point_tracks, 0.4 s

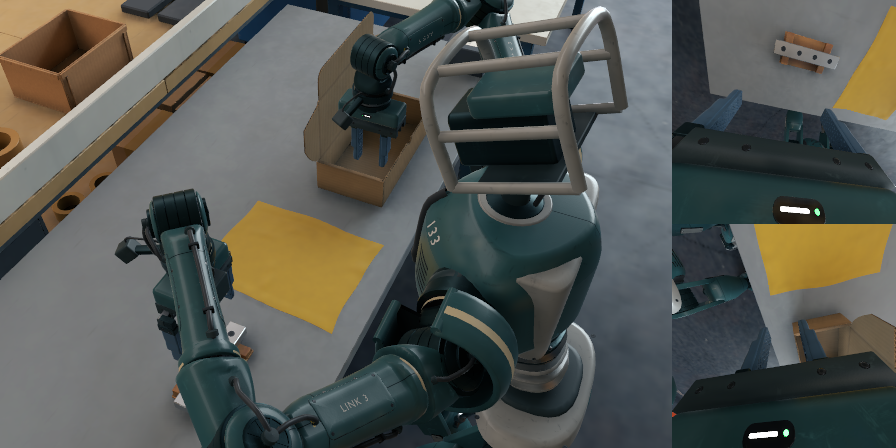R 64 -127 1269, 1 70 72, -91 -30 30, 40. L -187 137 974, 1 70 72, 42 -65 63, 110. Base. Camera 1046, -1 -70 -72
0: (371.4, 100.7, 1.183)
1: (384.6, 158.6, 1.260)
2: (354.8, 150.0, 1.278)
10: (189.6, 264.7, 0.888)
11: (227.0, 287.2, 1.015)
12: (177.2, 355.5, 0.933)
base: (0.000, 0.000, 0.000)

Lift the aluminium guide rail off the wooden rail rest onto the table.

0: (371.2, 100.8, 1.183)
1: (384.5, 158.7, 1.260)
2: (354.7, 150.0, 1.278)
10: (189.4, 264.8, 0.888)
11: (226.8, 287.4, 1.015)
12: (177.0, 355.7, 0.933)
base: (0.009, 0.014, -0.014)
